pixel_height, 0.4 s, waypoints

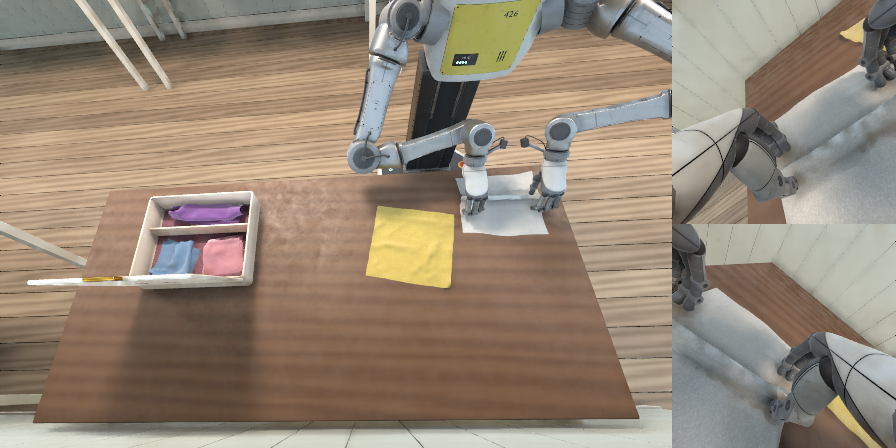R 359 982 543, 0 100 0, 2 0 -100, 38, tips 14 24 134, 25 78 135, 6 78 135, -11 79 132. L 557 982 545, 0 100 0, -1 0 100, 39, tips 14 -23 134, 25 -78 135, 7 -78 135, -12 -79 132. Base. Camera 999, -8 89 44, 100 9 0

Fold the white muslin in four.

R471201019500500500506t500498500i500502500m500502500r500502500 L533198019500500500506t500502500i500498500m500497500r500498500
